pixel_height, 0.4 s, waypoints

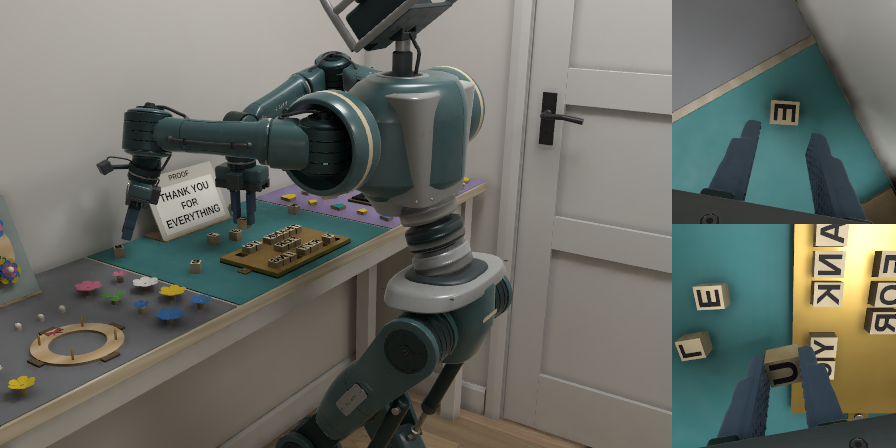R -204 534 1661, 1 100 1, 93 0 -37, 23. L -456 552 1624, -31 95 -7, -23 0 97, 36. Base. Camera 609, 0 31 95, 100 0 0

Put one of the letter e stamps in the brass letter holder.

R240235056500526500490 L118235048499482503500 B500500500
